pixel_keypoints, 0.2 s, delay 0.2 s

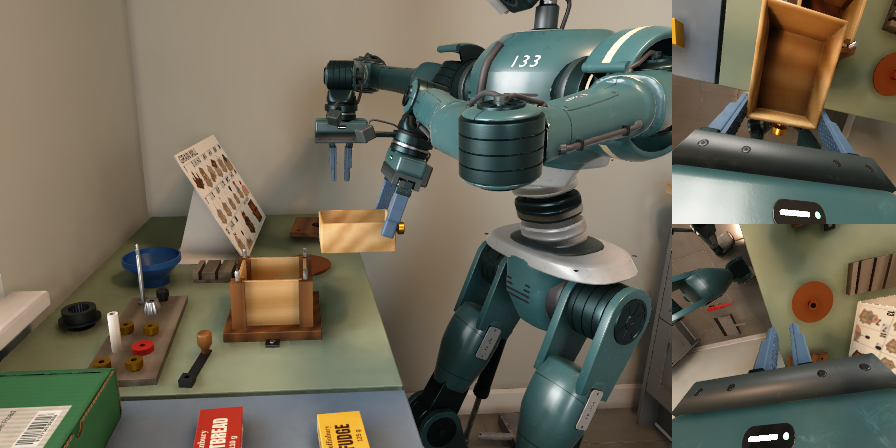R 9 -107 1137, -1 95 30, -100 1 -7, 18. L 82 -4 884, -30 92 24, -7 -27 96, 89. Base. Camera 444, 0 -96 -28

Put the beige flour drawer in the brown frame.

R504343500 L570465581544542570552570590 B500500500
